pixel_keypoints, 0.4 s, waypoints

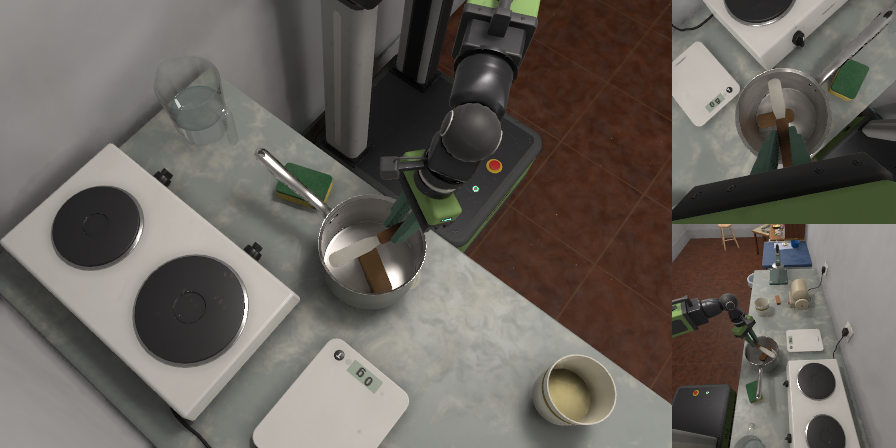R 98 7 961, -28 48 84, -35 -86 37, 19. Camera 1852, -1 -39 -92

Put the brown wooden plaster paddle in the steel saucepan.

R554466500549522514545506506
